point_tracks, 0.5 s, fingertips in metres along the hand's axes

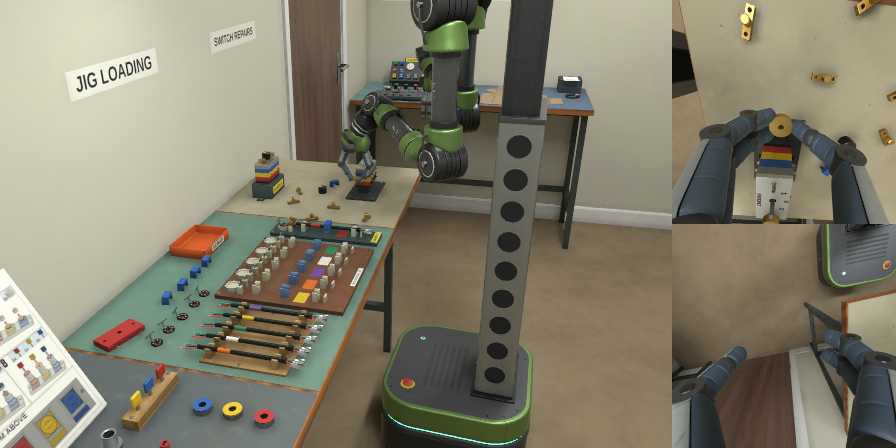R 360 -425 2288, 2 91 41, -39 39 -83, 83, tips 0 -51 145, 12 50 147, -12 50 147. L 62 -149 1890, 3 91 41, -96 -9 26, 16, tips 0 15 145, 12 -18 147, -12 -17 147. Base. Camera 743, -2 -91 -41
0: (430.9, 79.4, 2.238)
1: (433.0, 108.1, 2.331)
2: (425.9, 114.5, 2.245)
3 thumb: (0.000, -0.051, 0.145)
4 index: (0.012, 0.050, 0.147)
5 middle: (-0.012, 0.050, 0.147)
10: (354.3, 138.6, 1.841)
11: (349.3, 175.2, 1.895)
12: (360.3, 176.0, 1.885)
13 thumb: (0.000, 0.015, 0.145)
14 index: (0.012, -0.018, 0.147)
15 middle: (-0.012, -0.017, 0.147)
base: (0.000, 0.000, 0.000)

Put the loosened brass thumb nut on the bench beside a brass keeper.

0: (430.9, 79.4, 2.238)
1: (433.0, 108.1, 2.331)
2: (425.8, 114.5, 2.245)
3 thumb: (0.000, -0.050, 0.145)
4 index: (0.012, 0.050, 0.146)
5 middle: (-0.012, 0.050, 0.146)
10: (353.0, 164.5, 1.853)
11: (350.2, 200.3, 1.906)
12: (356.6, 200.8, 1.900)
13 thumb: (0.000, 0.007, 0.142)
14 index: (0.012, -0.011, 0.144)
15 middle: (-0.012, -0.011, 0.144)
